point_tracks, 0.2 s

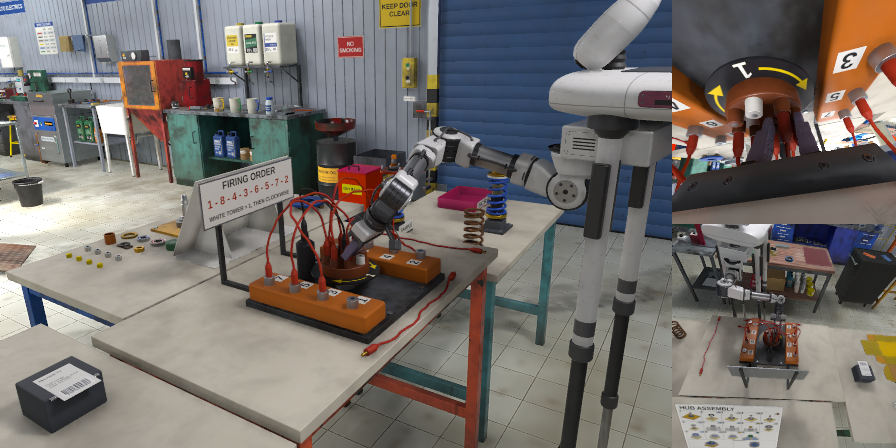R 38 76 1445, -48 66 59, -57 27 -77, 28. Base. Camera 662, -4 -95 -31
0: (372.8, 222.0, 1.375)
1: (354.3, 249.1, 1.464)
2: (344.3, 254.8, 1.427)
base: (0.000, 0.000, 0.000)

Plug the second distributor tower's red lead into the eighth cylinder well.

0: (376.0, 220.2, 1.368)
1: (357.2, 247.6, 1.457)
2: (347.3, 253.2, 1.420)
